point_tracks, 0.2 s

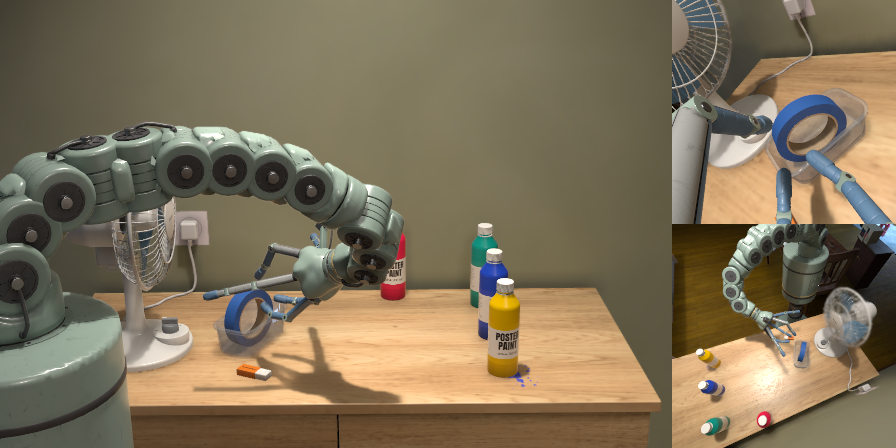R -126 121 1787, -64 24 73, 43 90 7, 43, tips 0 -28 191, 138 -45 166, 17 23 192, -16 22 192, -138 -45 166. Camera 1654, -2 -95 -32
0: (306.3, 275.6, 1.699)
1: (258.3, 273.4, 1.784)
2: (273.2, 304.5, 1.789)
3: (0.000, -0.028, 0.191)
4: (0.138, -0.045, 0.166)
5: (0.017, 0.023, 0.192)
6: (-0.016, 0.022, 0.192)
7: (-0.138, -0.045, 0.166)

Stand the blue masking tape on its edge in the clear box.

done
